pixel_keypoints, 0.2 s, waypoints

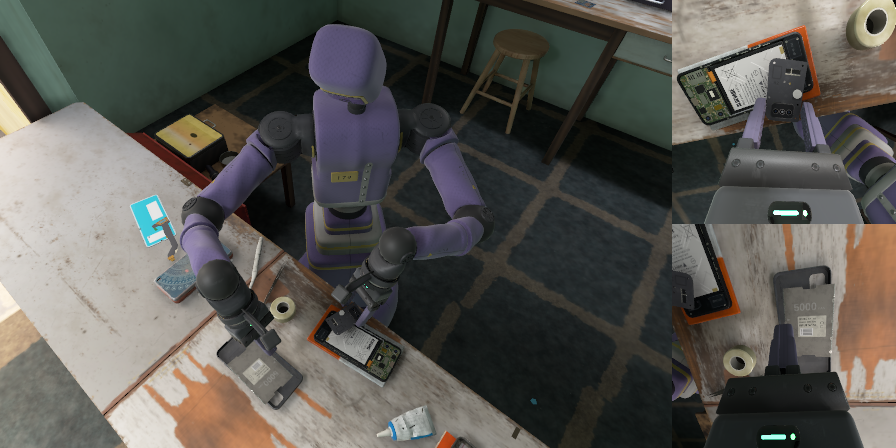R -122 224 716, 36 77 53, -62 62 -47, 0. L 36 169 770, -39 74 55, -55 -66 51, 40. Camera 759, 0 -62 -79

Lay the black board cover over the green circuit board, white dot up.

R400617500 L562585476527641465549668475
